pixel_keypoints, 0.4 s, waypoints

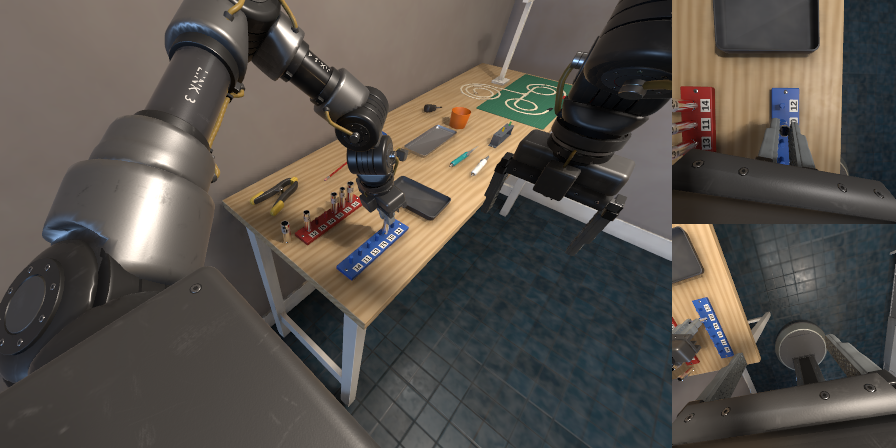R 279 -1 431, 0 70 71, 72 50 -49, 110. L 124 -18 722, 29 53 80, 55 59 -59, 14. Camera 572, 0 -70 -71

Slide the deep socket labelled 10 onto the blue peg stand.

R738389499 L540445507552493512546486501
